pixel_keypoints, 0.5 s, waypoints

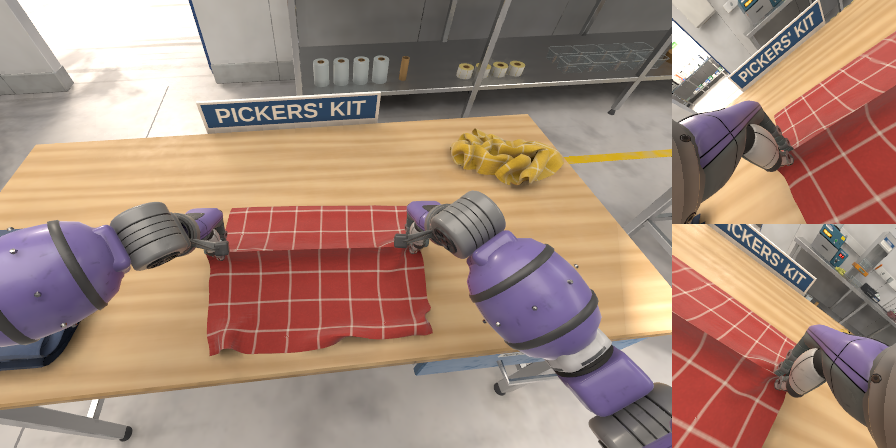R 152 39 632, 0 61 79, -4 -79 61, 0, tips 14 36 124, 21 49 125, 3 51 126, -12 47 122. L -226 52 623, 0 61 79, 3 79 -61, 0, tips 15 -37 125, 21 -49 125, 1 -51 125, -12 -47 122. Base. Head -5 52. Camera 1383, 0 -62 -79

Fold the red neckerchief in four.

R599416383583498401581480409t507542478i497477487m503485492r500500500 L348433381372510402374497403t506458477i497524487m503511494r500499500 E499500
